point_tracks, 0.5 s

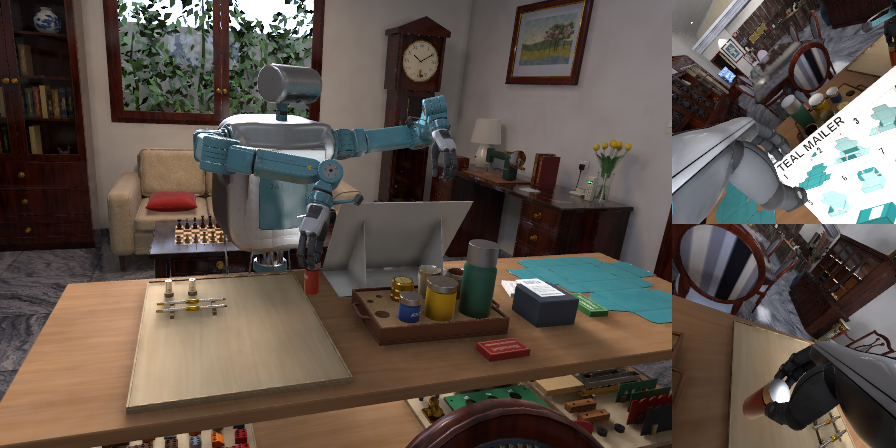R -57 91 1154, -6 96 28, -40 23 -89, 30, tips 16 25 124, 25 70 125, 6 70 125. L 323 -153 1452, -6 96 27, -34 -28 90, 51, tips 15 -14 125, 24 -80 125, 6 -79 125. Base. Camera 1391, 6 -96 -28
0: (313.8, 212.7, 1.121)
1: (316.1, 257.0, 1.176)
2: (307.1, 263.1, 1.132)
3: (0.016, 0.025, 0.124)
4: (0.025, 0.070, 0.125)
5: (0.006, 0.070, 0.125)
10: (444.7, 134.0, 1.419)
11: (433.8, 171.3, 1.484)
12: (446.3, 175.5, 1.420)
13: (0.015, -0.014, 0.125)
14: (0.024, -0.080, 0.125)
15: (0.006, -0.079, 0.125)
base: (0.000, 0.000, 0.000)

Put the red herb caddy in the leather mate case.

0: (314.0, 212.6, 1.121)
1: (314.9, 257.8, 1.170)
2: (308.6, 262.1, 1.139)
3: (0.020, 0.060, 0.110)
4: (0.022, 0.049, 0.118)
5: (0.006, 0.053, 0.118)
10: (444.8, 134.1, 1.419)
11: (433.8, 171.4, 1.484)
12: (446.4, 175.6, 1.420)
14: (0.024, -0.080, 0.126)
15: (0.006, -0.080, 0.125)
base: (0.005, 0.022, 0.000)
